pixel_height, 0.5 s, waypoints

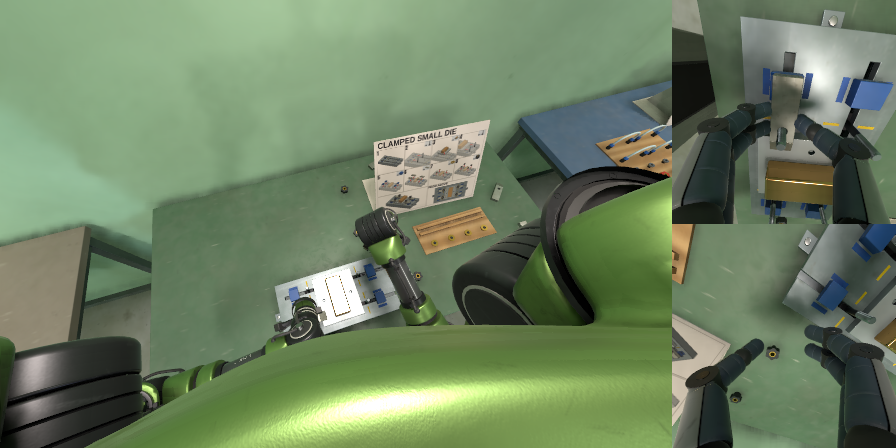R 132 726 292, 0 100 0, -58 0 -82, 44, tips 0 -31 145, 12 31 146, -12 30 147. L -76 785 56, 1 100 -3, -31 3 95, 21, tips 0 19 144, 12 -19 146, -12 -19 146. Base. Camera 856, 0 90 43, 100 0 0

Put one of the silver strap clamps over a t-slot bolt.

R405234150500533500501t500500500i500500500m500500500 L310318071500500500508t500505500i500495500m500495500 B500500500
